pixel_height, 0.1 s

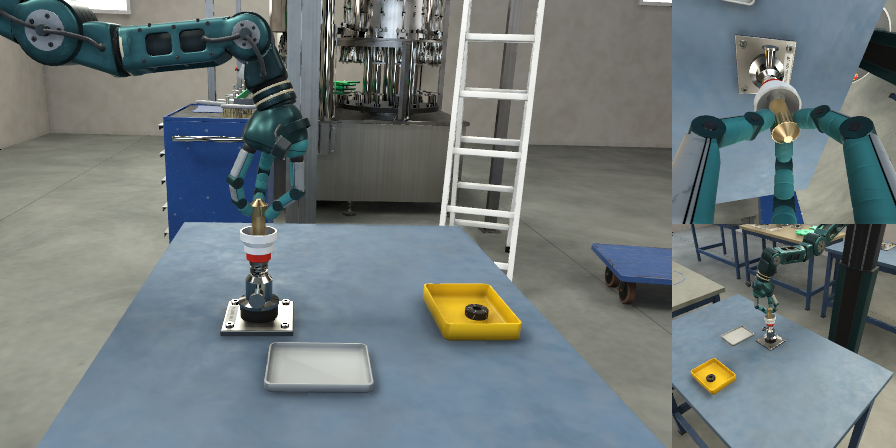R -108 228 844, -22 97 8, -91 -24 33, 22, tips 0 -19 151, 17 10 151, -16 9 151. Base. Camera 416, 1 28 96, 100 -3 0

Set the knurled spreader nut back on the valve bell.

R259212178500502500485t500517491i478487486m522487486 B500500500
